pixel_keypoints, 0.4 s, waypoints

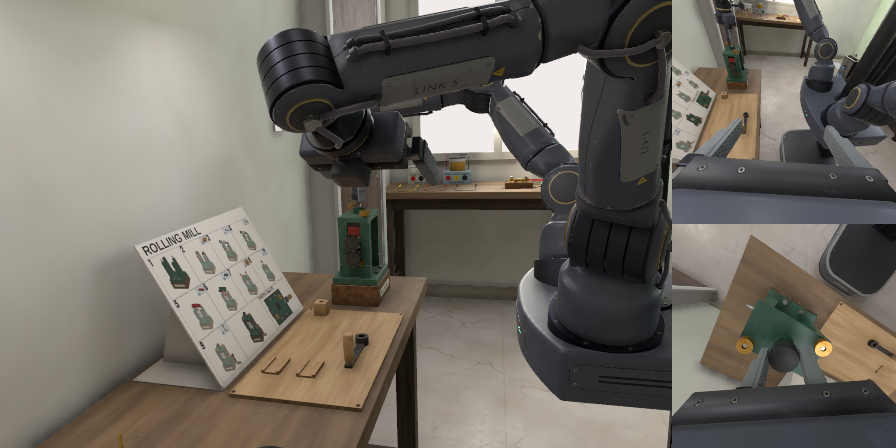R 58 -72 1370, 5 98 19, 32 17 -93, 38. L 60 -60 658, 41 29 87, 90 2 -43, 110. Base. Camera 459, -5 -98 -19

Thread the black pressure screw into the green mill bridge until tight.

R520388499516454504527459494 L509364500598425500500428500
